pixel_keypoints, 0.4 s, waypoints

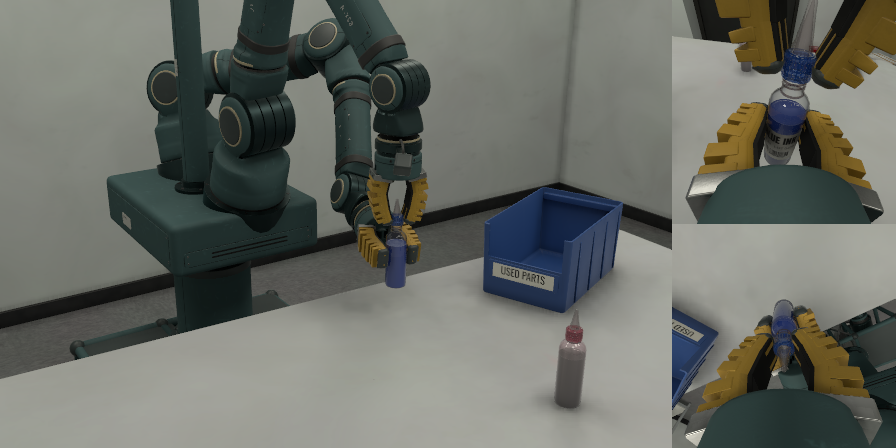R 93 -15 1238, 1 94 35, -99 6 -15, 17. L 93 46 1263, 31 49 -82, -95 11 -29, 29. Camera 584, -1 -94 -35

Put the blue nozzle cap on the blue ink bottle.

R560376502569491498549489507 L532488500551544503566541497
